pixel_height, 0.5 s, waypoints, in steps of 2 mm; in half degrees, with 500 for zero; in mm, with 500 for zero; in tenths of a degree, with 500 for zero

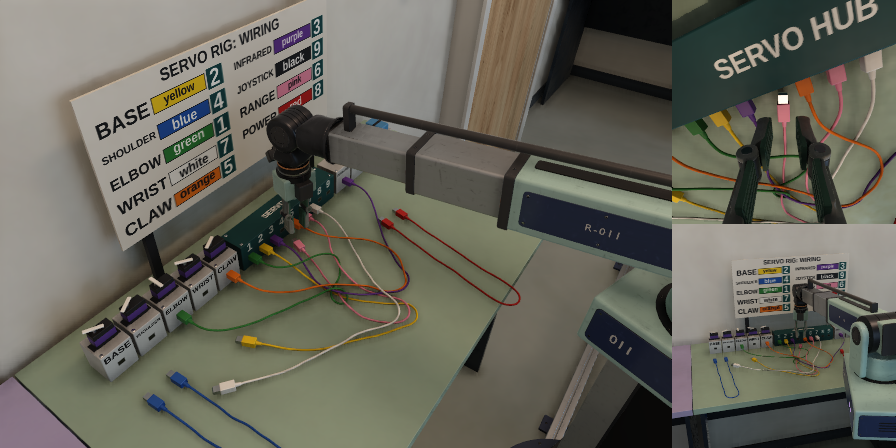R -79 738 863, 0 100 0, 82 0 57, 23. Base. Camera 1608, 0 65 76, 100 -1 0

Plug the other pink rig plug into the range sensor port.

R298242409500500500500 B500500500
